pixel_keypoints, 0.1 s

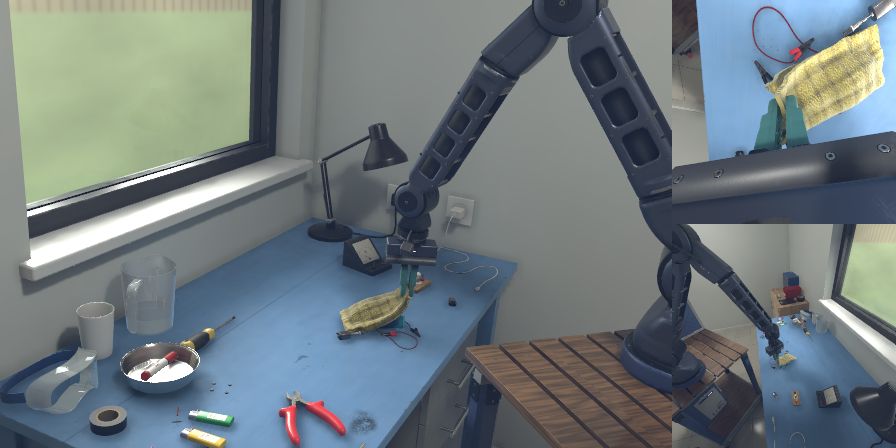R 163 153 1611, -6 94 33, -100 -6 -1, 6. Camera 1506, 6 -94 -32

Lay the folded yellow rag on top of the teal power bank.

R578542505578614505570613505
